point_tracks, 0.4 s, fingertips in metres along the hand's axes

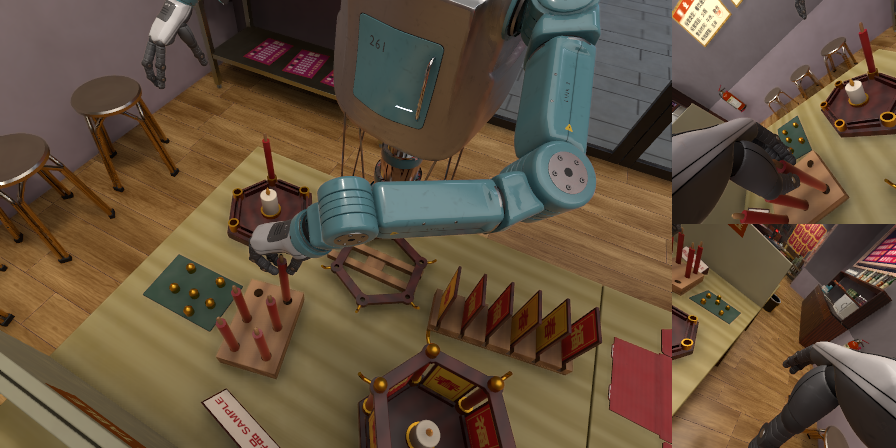R -345 -342 827, -3 60 80, -66 59 -47, 96, tips 15 -12 123, 24 105 124, 6 106 125. L -89 71 615, -2 60 80, 97 20 -12, 10, tips 15 -33 124, 24 -58 125, 7 -58 125. Base. Camera 1500, 3 -60 -80
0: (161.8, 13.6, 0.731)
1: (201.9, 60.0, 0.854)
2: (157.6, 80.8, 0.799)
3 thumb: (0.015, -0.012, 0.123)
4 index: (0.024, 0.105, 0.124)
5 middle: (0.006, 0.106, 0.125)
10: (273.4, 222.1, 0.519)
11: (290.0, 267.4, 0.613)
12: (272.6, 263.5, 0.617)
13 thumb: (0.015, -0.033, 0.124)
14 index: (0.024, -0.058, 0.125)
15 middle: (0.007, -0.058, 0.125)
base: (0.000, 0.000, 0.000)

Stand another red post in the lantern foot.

10: (277.1, 170.8, 0.517)
11: (290.1, 223.6, 0.612)
12: (278.5, 221.2, 0.614)
13 thumb: (0.015, -0.036, 0.124)
14 index: (0.023, -0.057, 0.125)
15 middle: (0.007, -0.057, 0.125)
